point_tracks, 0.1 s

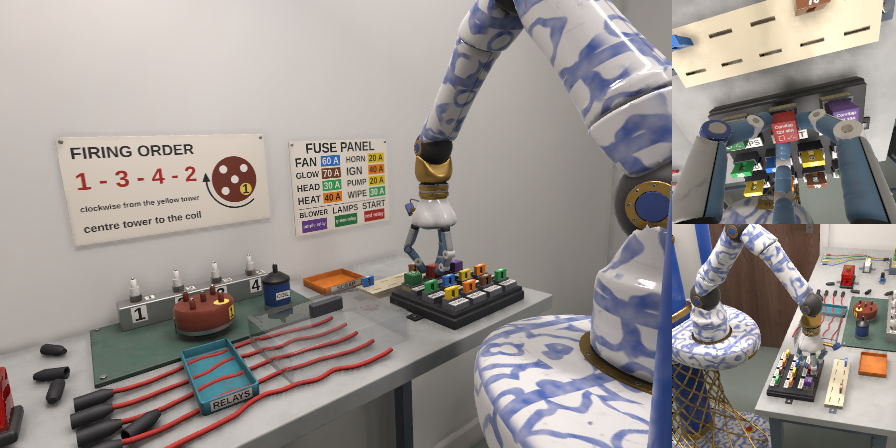R 209 92 809, 5 98 18, 99 -3 -15, 26, tips 0 -23 146, 20 10 145, -16 8 143. Base. Camera 304, -6 -98 -17
0: (432.7, 210.5, 0.787)
1: (422.1, 266.2, 0.812)
2: (444.2, 266.1, 0.805)
3: (0.000, -0.023, 0.146)
4: (0.020, 0.010, 0.145)
5: (-0.016, 0.008, 0.143)
base: (0.000, 0.000, 0.000)

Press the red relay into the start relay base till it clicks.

0: (432.3, 211.6, 0.789)
1: (421.6, 267.2, 0.814)
2: (444.4, 267.0, 0.806)
3: (0.000, -0.024, 0.146)
4: (0.021, 0.010, 0.145)
